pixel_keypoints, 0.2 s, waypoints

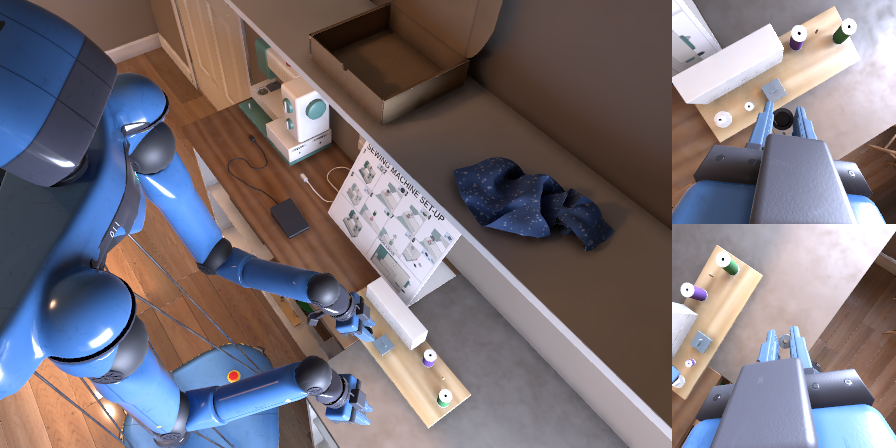R 65 440 1211, 49 59 64, -20 79 -58, 19. L 83 273 1343, 50 55 67, -9 80 -59, 30. Base. Camera 2168, 0 -59 -81

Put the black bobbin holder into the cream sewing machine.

R501752500527775495526789505 L508626500530663506532652494 B500504503
